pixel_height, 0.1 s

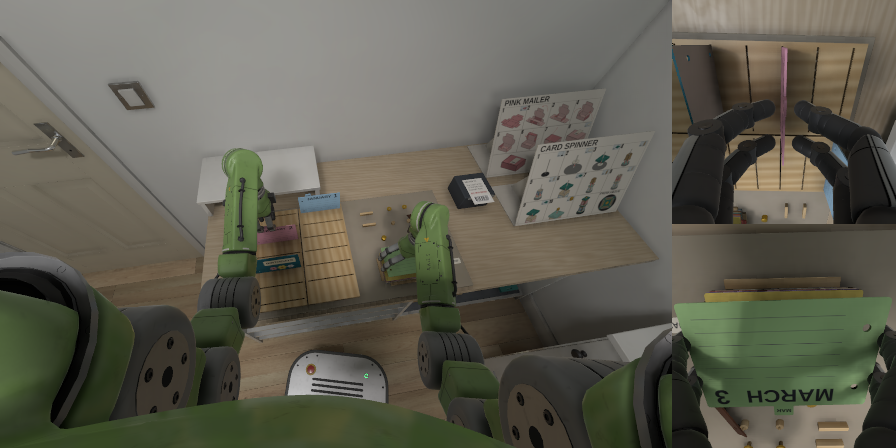R 229 797 342, 0 100 0, -99 0 -16, 126, tips 18 -81 142, 18 81 141, -18 81 141, -18 -81 141. L -216 712 433, 1 100 0, -16 0 99, 16, tips 18 16 147, 18 -16 147, -18 -16 146, -18 16 146. Base. Camera 860, 0 86 51, 100 0 0

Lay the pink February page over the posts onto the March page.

R405260059500500500500t500520507i500465509m500465509r500537510 L266222148500500500501i500500500m500500500r500500500 B500500500
